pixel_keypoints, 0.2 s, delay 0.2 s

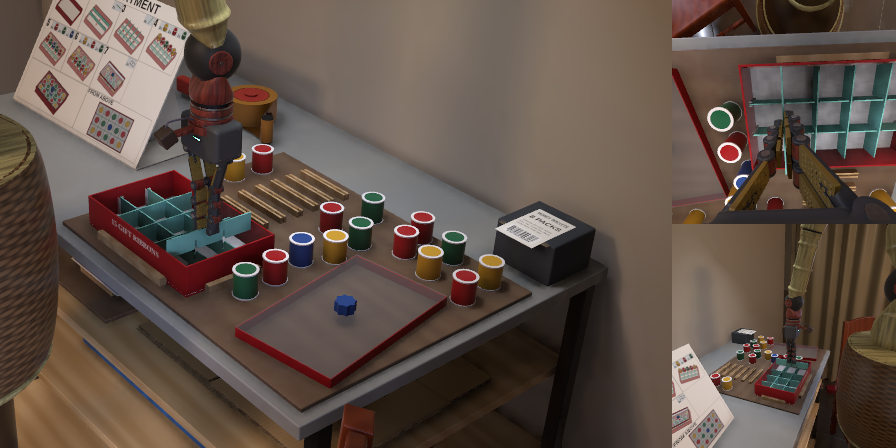R -196 -3 1685, -7 87 49, -67 -40 62, 1. Base. Camera 913, 7 -87 -49

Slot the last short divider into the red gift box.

R375415508377520508371514506 B500500500
